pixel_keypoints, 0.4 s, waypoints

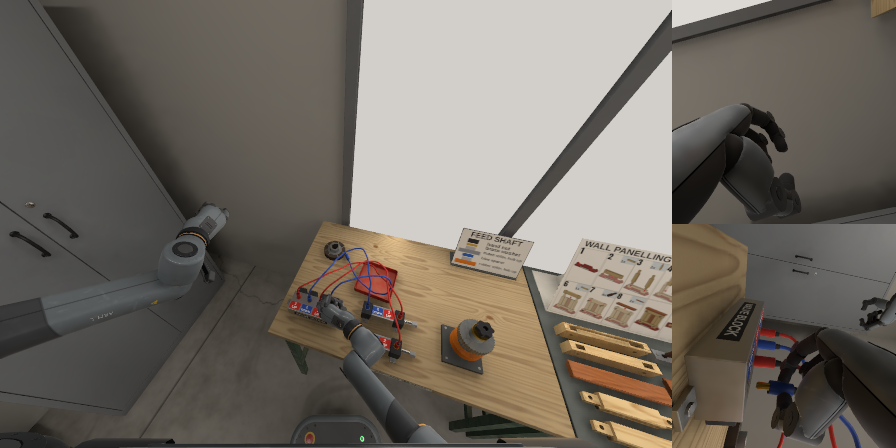R -20 270 810, -6 -38 92, -95 -27 -18, 3, tips 17 31 108, 25 56 110, 6 45 63, -14 43 56. L -380 -16 649, -69 -17 71, -59 69 -41, 14, tips 18 -25 108, 26 -68 109, 6 -44 75, -13 -40 67. Base. Camera 852, 0 -70 -71

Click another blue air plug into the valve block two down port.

R495651508496613506493612508t502509497i499493496m500500500r500500500 L382501500363497497375482503t500500500i500500500m500500500r500500499 B500500500
